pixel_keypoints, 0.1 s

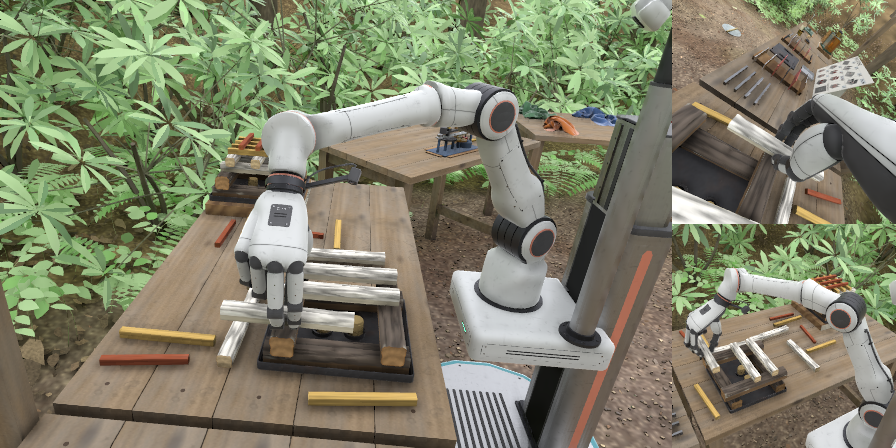R -79 144 781, -6 91 42, -6 41 -91, 21, tips 22 46 176, 34 87 178, 9 87 177, -14 60 79, -31 60 72. Base. Camera 600, 6 -90 -42

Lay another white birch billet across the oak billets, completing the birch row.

R480522524478609515478623533t502519494i498490497m499491496r500500500l501500500
